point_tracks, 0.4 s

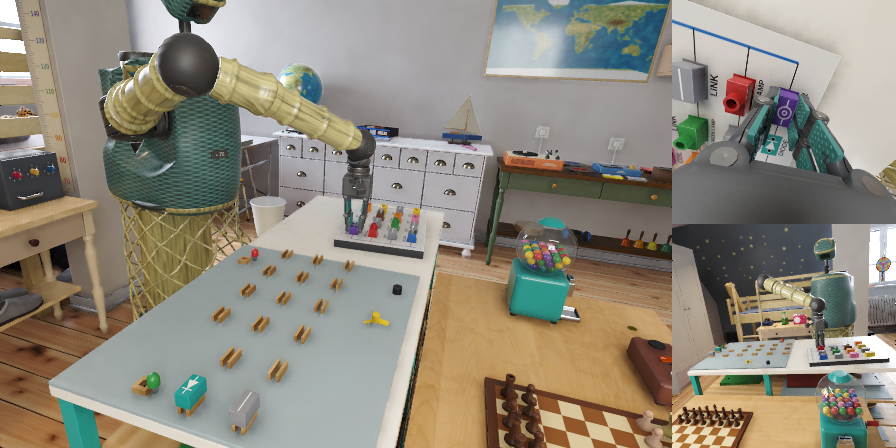R 56 0 1155, -4 94 34, -97 -12 21, 22. Base. Camera 441, 5 -94 -34
0: (356.7, 183.3, 1.115)
1: (361.1, 223.9, 1.151)
2: (347.2, 222.1, 1.160)
base: (0.000, 0.000, 0.000)

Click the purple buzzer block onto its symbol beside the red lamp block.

0: (357.0, 185.5, 1.117)
1: (357.4, 225.3, 1.156)
2: (350.7, 224.4, 1.160)
base: (0.000, 0.000, 0.001)
